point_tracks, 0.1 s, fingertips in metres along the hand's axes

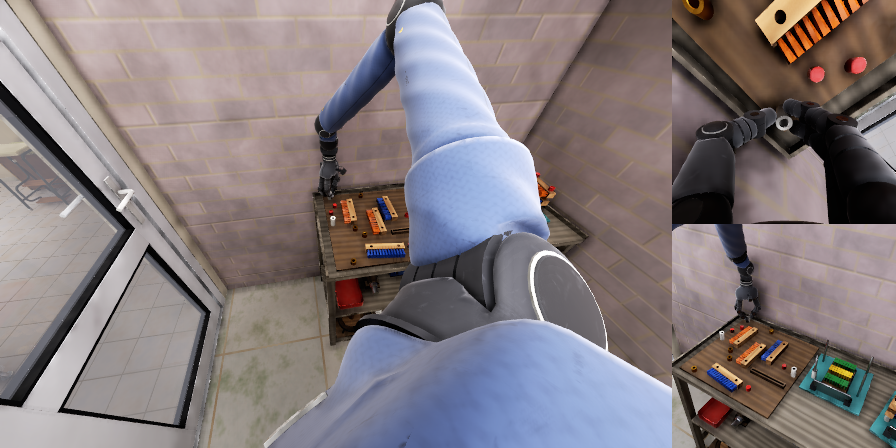R -29 -159 1123, 0 71 71, -57 58 -58, 12, tips 0 -21 176, 15 8 177, -15 18 178. Base. Head -46 44. Camera 735, 0 -71 -71
0: (328.7, 170.3, 1.038)
1: (331.0, 189.7, 1.132)
2: (327.3, 192.9, 1.114)
3 thumb: (0.000, -0.021, 0.176)
4 index: (0.015, 0.008, 0.177)
5 middle: (-0.015, 0.018, 0.178)
base: (0.000, 0.000, 0.000)
head: (-0.803, 0.776)

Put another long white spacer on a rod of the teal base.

0: (328.6, 170.3, 1.039)
1: (330.3, 190.2, 1.129)
2: (328.0, 192.2, 1.118)
3 thumb: (0.000, -0.012, 0.173)
4 index: (0.015, 0.002, 0.175)
5 middle: (-0.015, 0.013, 0.176)
